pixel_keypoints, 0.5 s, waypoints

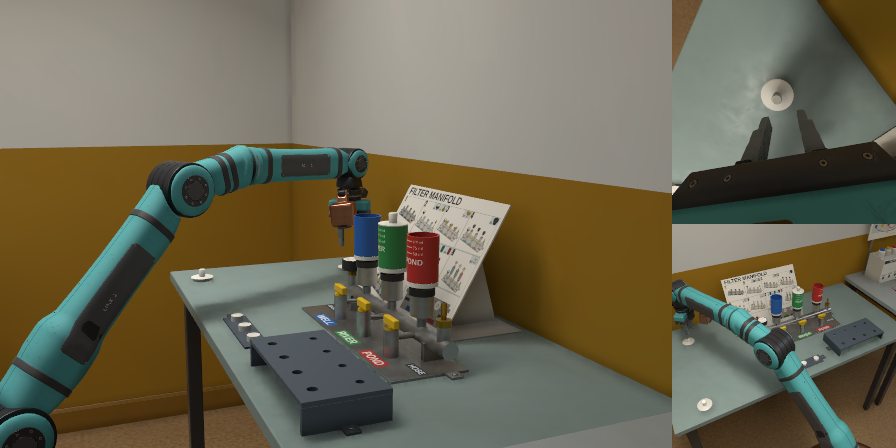R 39 52 1915, 0 99 15, 97 3 -24, 36. Camera 439, 0 -99 -16

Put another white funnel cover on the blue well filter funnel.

R512472511502533511521534512
